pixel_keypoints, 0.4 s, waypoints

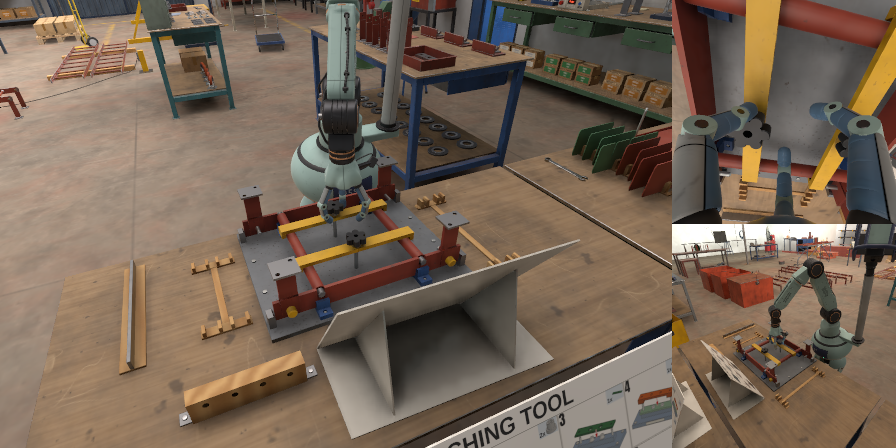R 20 -30 1005, 4 81 59, 6 59 -81, 68, tips 0 -42 147, 36 21 147, -36 22 146. Base. Camera 676, -4 -81 -58

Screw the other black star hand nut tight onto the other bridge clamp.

R504425480505475478508502483t500507499i500500500m500500500 B500500500
